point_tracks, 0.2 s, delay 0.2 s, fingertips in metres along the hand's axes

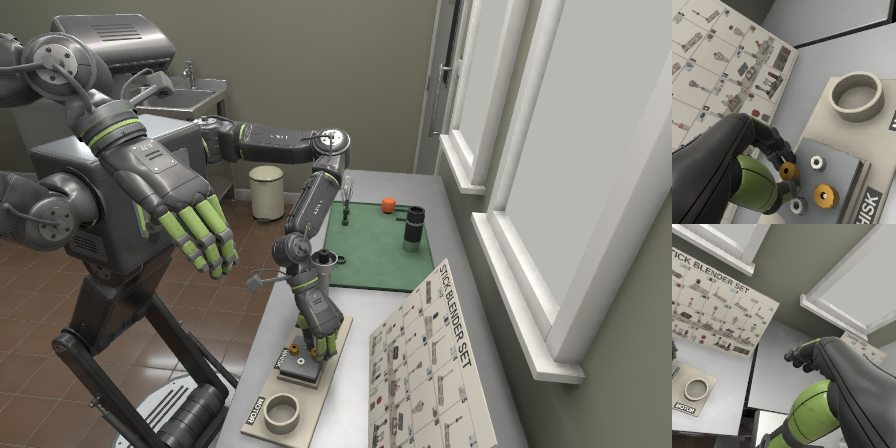R -181 28 489, -4 86 51, 92 23 -32, 96, tips 15 -12 123, 21 106 124, 4 106 125, -13 107 122, -28 104 102. L -43 269 836, -3 86 51, -64 -41 65, 14, tips 15 -32 124, 24 -62 125, 6 -61 125, -10 -42 56, -22 -41 51. Base. Camera 721, 3 -86 -51
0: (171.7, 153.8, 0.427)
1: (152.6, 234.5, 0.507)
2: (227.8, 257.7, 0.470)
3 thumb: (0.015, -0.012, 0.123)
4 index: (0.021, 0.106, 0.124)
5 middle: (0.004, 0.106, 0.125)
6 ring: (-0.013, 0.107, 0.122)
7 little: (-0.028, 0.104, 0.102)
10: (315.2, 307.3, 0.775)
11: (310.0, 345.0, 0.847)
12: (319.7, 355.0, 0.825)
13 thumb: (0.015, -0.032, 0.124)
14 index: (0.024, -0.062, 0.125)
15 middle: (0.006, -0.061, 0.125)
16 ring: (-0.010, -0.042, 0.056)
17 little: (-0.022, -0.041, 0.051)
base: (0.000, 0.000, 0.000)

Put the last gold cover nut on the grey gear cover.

0: (171.3, 153.3, 0.427)
1: (152.2, 234.3, 0.507)
2: (227.5, 257.4, 0.470)
10: (315.3, 308.4, 0.775)
11: (309.2, 344.5, 0.851)
12: (320.6, 357.2, 0.822)
13 thumb: (0.015, -0.028, 0.125)
14 index: (0.024, -0.066, 0.125)
15 middle: (0.006, -0.065, 0.125)
16 ring: (-0.011, -0.042, 0.056)
17 little: (-0.021, -0.041, 0.052)
